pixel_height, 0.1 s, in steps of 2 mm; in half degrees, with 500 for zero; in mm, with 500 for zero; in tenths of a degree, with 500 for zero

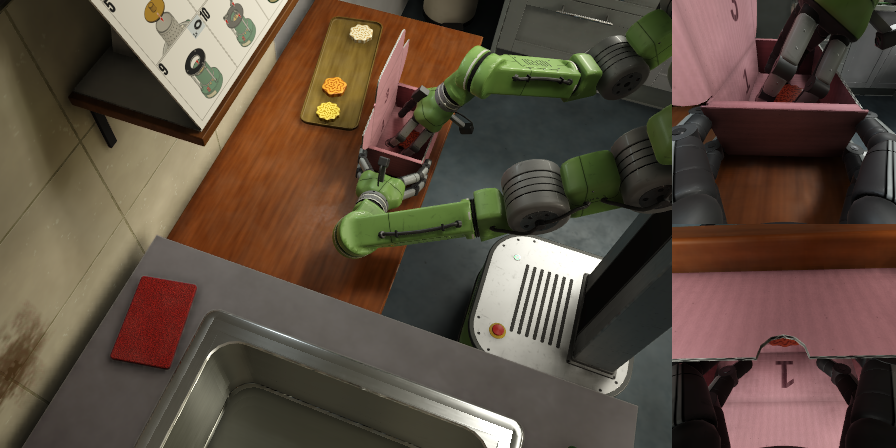R 148 982 841, -46 87 18, -36 0 -93, 84, tips 19 -49 147, 18 52 147, -18 43 147, -18 -44 147. L 126 982 759, 34 31 89, 93 0 -36, 114, tips 18 65 147, 18 -64 147, -18 -65 148, -18 65 148. Base. Camera 1831, 0 85 53, 100 0 0

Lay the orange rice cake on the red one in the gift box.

R403131424500500500507t500497500i500503500m500508500r500492500 L394161424500500500485t500476504i500542501m500540501r500459501 B500500500
